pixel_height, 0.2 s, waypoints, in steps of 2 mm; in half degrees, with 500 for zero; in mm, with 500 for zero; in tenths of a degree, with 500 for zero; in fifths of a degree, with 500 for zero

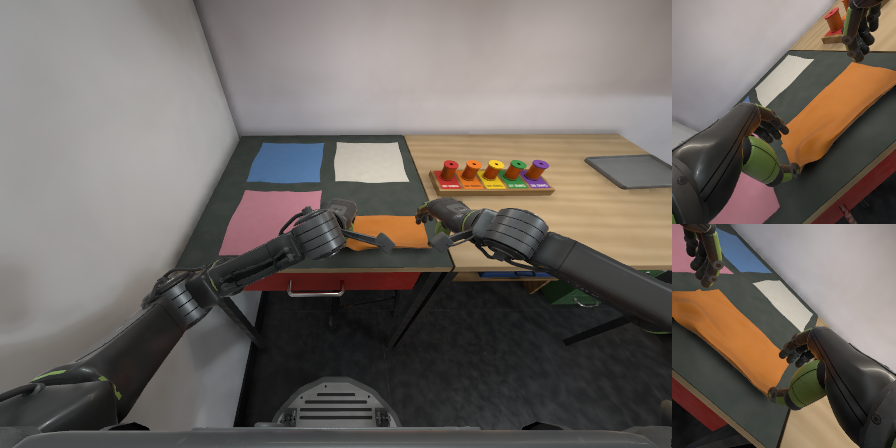R 221 444 366, -5 97 24, -24 -24 94, 46, tips 15 17 125, 21 77 125, 4 78 125, -13 78 122, -28 80 110. L 24 445 364, 6 97 23, -24 24 -94, 46, tips 14 -17 124, 21 -77 125, 4 -78 126, -12 -78 122, -28 -80 110. Base. Head 0 49. Camera 1323, 0 75 66, 100 0 0

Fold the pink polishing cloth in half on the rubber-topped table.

R427223448495500499503t500498500i500502500m500502500r500502500l501502500 L345224448495500501503t501502500i500498500m500498500r500498500l500498500
